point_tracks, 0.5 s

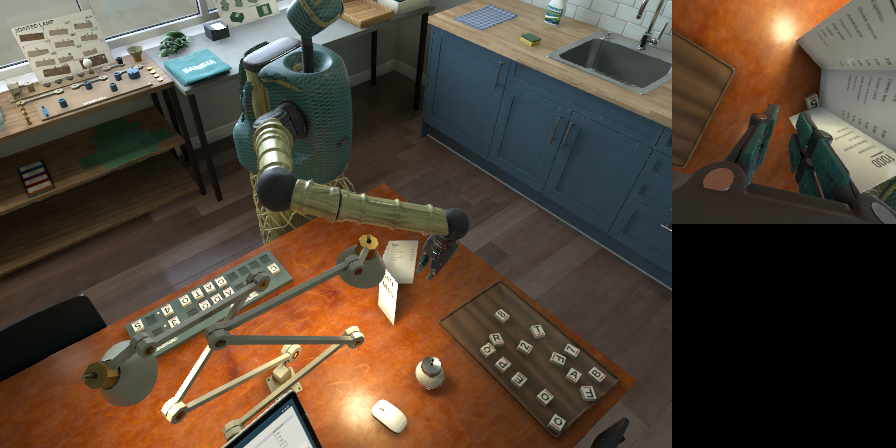R 286 139 1451, -15 60 79, -77 -57 29, 26. Base. Camera 1301, -3 -71 -71
0: (439.5, 245.9, 1.357)
1: (433.2, 272.1, 1.444)
2: (421.0, 263.2, 1.458)
base: (0.000, 0.000, 0.000)

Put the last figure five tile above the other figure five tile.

0: (427.5, 258.9, 1.413)
1: (420.1, 282.0, 1.504)
2: (408.9, 273.0, 1.515)
